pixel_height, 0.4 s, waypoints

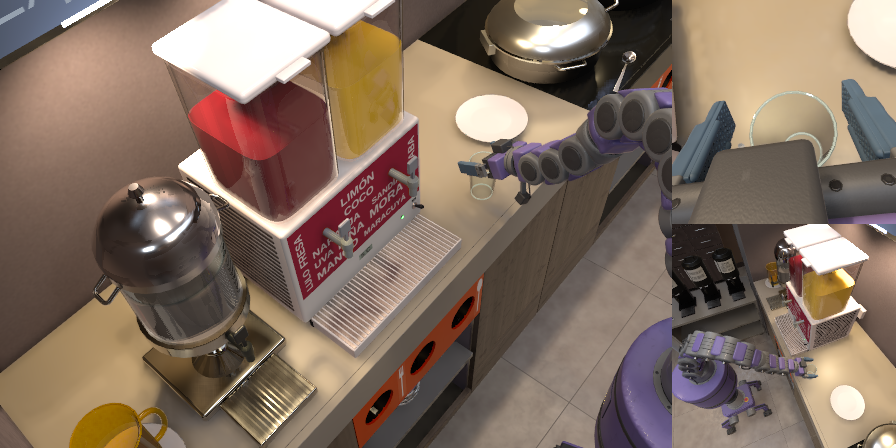R 221 1131 1120, -49 53 69, 82 1 58, 94. Base. Camera 1249, -9 76 64, 99 11 0

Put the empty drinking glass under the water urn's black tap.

R479170068 B500500500
